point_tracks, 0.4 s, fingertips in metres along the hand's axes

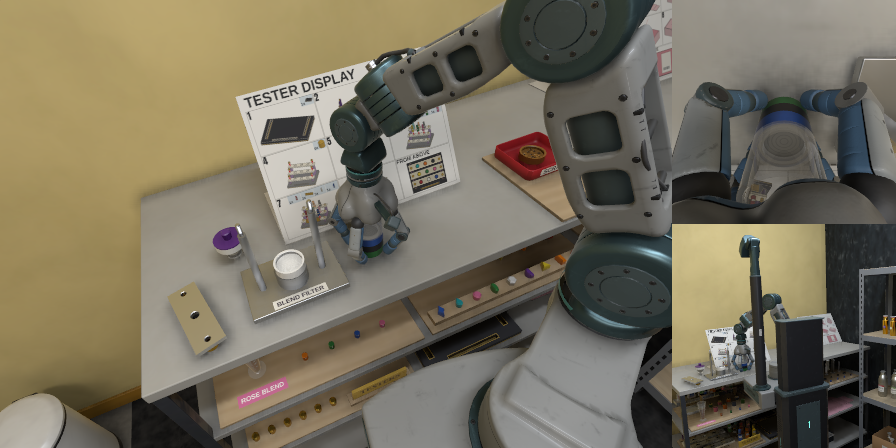R 64 36 724, 11 71 70, -92 -20 34, 57, tips 0 -38 157, 38 0 157, 0 38 157, -38 0 157. Base. Camera 553, -11 -71 -69
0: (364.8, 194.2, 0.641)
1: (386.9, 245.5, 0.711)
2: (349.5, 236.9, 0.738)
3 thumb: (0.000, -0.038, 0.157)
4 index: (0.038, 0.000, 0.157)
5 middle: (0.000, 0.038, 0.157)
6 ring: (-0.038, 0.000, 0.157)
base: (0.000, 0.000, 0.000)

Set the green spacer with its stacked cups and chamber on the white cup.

0: (364.8, 193.8, 0.640)
1: (381.6, 244.0, 0.714)
2: (354.4, 237.7, 0.734)
3 thumb: (0.000, -0.026, 0.153)
4 index: (0.017, 0.000, 0.151)
5 middle: (0.000, 0.018, 0.150)
6 ring: (-0.017, 0.000, 0.150)
